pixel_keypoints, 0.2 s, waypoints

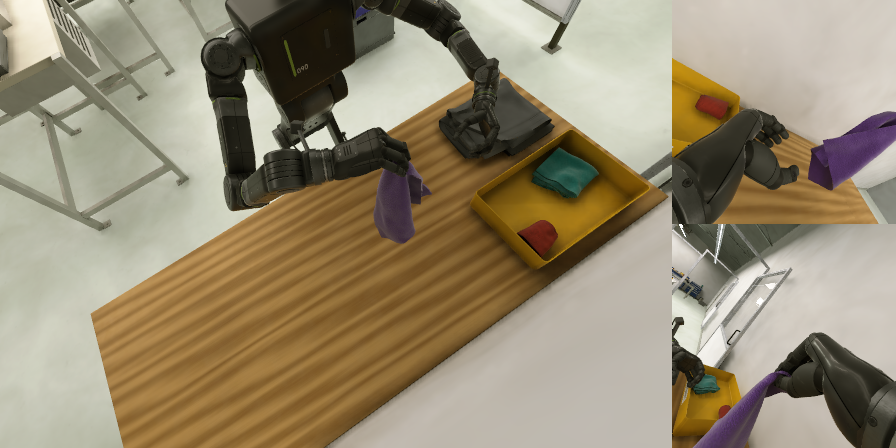R 123 -129 609, 83 12 55, 54 -43 -72, 0, tips 15 38 125, 20 50 126, 4 49 125, -12 46 122, -28 49 109. L 356 -222 868, -75 66 -3, -61 -68 39, 44, tips 15 -17 124, 21 -76 125, 4 -76 125, -13 -77 122, -27 -78 109. Base. Camera 1786, -14 -40 -91

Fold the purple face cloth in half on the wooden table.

R513378493558402500565392501t503530487i499483493m501493496l500500500 L660335496619368496635387500t500500500i500501500m500500500r500499500l500499500 B500500500
